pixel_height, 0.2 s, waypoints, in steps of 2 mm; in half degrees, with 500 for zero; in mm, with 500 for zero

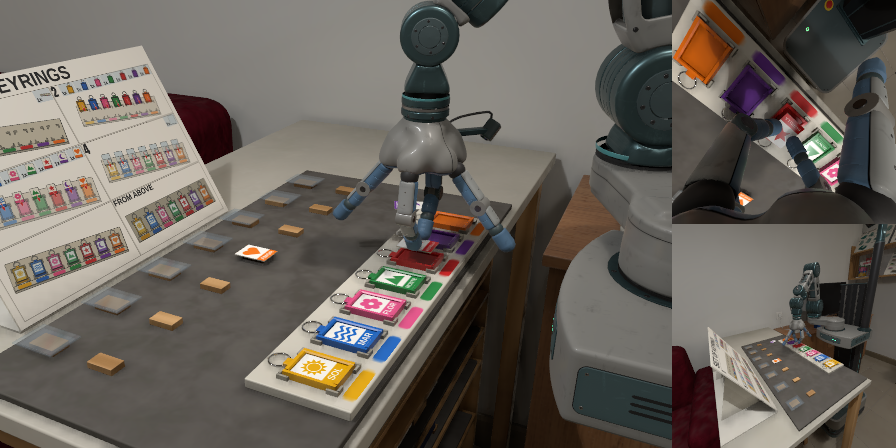R 112 372 838, 0 100 0, -45 0 -89, 15, tips 0 -17 158, 117 0 145, 0 17 158, -117 0 145. Camera 1276, 0 39 92, 100 0 0

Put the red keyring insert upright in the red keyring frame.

R418238448500500500485t500504499i500500500m500495498r500500500
